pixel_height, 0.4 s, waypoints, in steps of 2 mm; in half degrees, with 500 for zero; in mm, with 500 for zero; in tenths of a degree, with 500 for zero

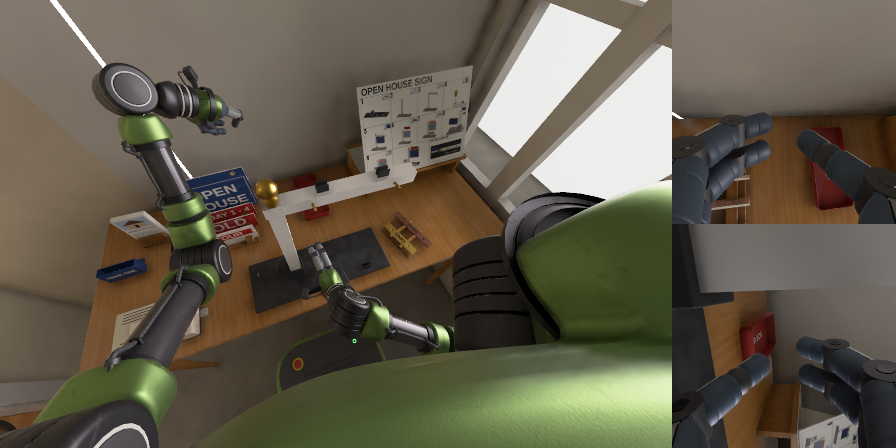R -62 610 285, -43 13 90, -8 -99 10, 20, tips 0 -19 146, 12 18 147, -12 18 147. L -290 368 540, -3 78 63, 97 -12 20, 18, tips 0 18 146, 12 -17 147, -12 -17 146. Base. Camera 1420, 0 85 53, 100 0 0

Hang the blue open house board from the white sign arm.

R307228414535455478501t500500500i500500500m500500500 L226124526500500500501t500500500i500500500m500500500 B500500500
